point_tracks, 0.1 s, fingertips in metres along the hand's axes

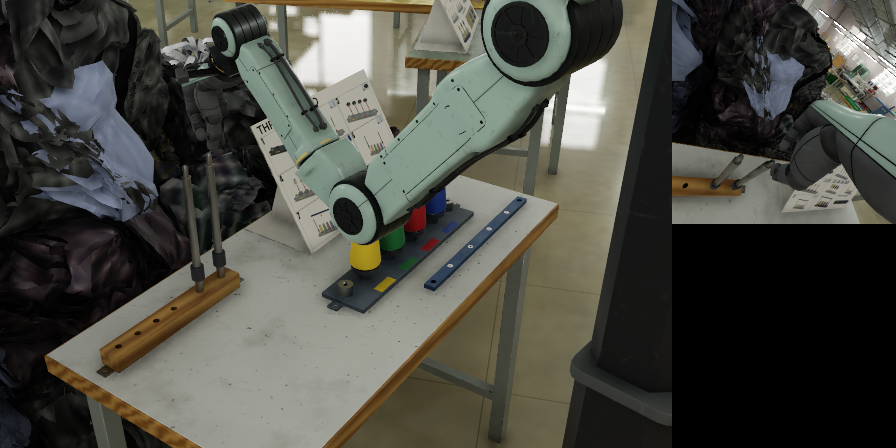R -233 -158 1434, -1 84 54, -53 -47 71, 14, tips 20 32 148, 21 79 150, 8 53 90, -13 48 80. Camera 1695, -1 -86 -51
0: (200.4, 72.9, 1.369)
1: (209.5, 139.3, 1.422)
2: (201.7, 131.9, 1.446)
3 thumb: (0.020, 0.032, 0.148)
4 index: (0.021, 0.079, 0.150)
5 middle: (0.008, 0.053, 0.090)
6 ring: (-0.013, 0.048, 0.080)

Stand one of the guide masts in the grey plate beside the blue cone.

0: (200.8, 78.0, 1.374)
1: (209.8, 144.0, 1.427)
2: (202.0, 136.6, 1.452)
4 index: (0.020, 0.079, 0.150)
5 middle: (0.008, 0.052, 0.090)
